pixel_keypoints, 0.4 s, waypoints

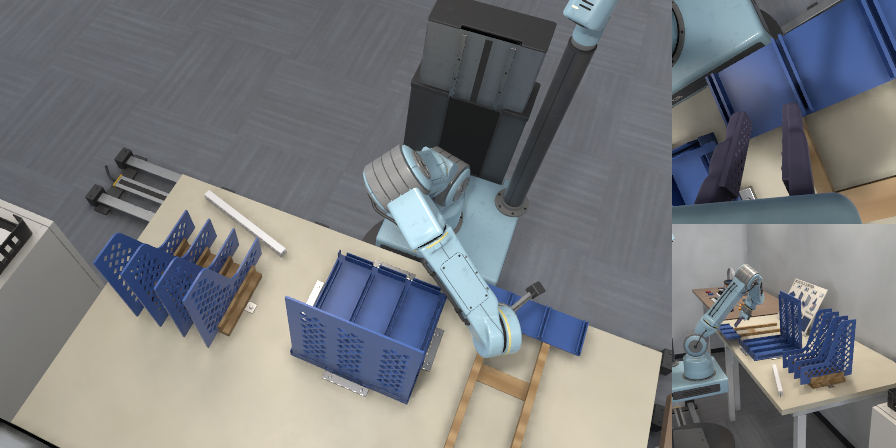R 350 182 1254, 33 -6 94, 78 59 -23, 26. Base. Camera 1252, -1 -51 -86

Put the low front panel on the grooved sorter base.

R673658514667613507688626508 B500500500
